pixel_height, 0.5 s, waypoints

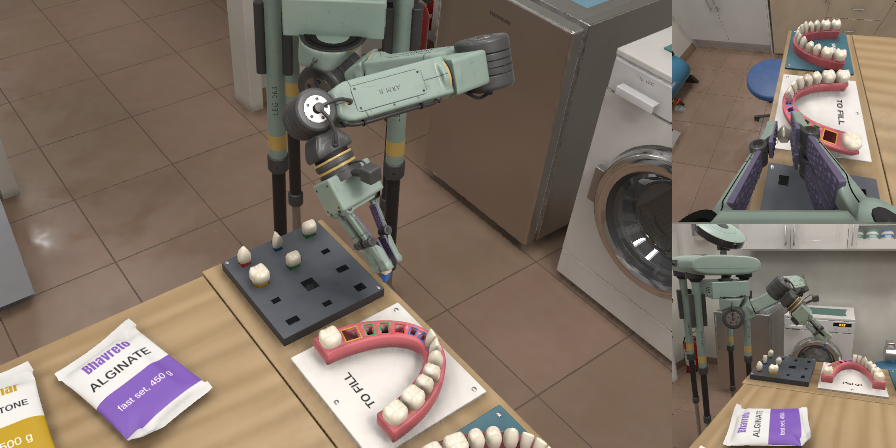R 82 823 854, 48 70 -52, -74 1 -67, 16. Base. Camera 933, 1 66 75, 100 -1 0

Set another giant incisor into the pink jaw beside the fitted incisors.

R423303086499493500484 B500501500
